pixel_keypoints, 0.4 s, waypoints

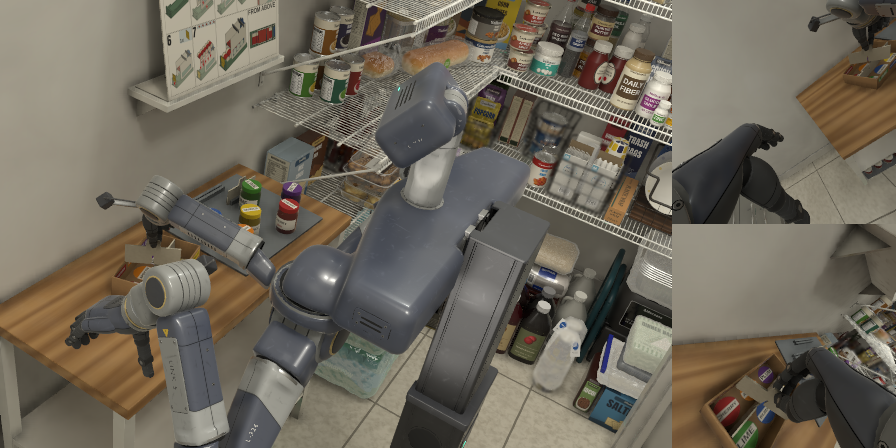R -390 34 1512, -19 75 63, -10 -65 75, 0, tips 15 39 123, 24 53 125, 6 53 125, -10 43 56, -22 41 51. L -336 197 1091, -18 81 56, 85 41 -32, 96, tips 15 12 123, 21 -106 124, 4 -106 125, -13 -107 122, -28 -104 102. Base. Camera 1070, 18 -81 -56

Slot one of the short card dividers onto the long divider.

R320463503318533503319523503t502511496i499494498m500495497r500500500l501500501 L284601500312715500256663500 B500500500
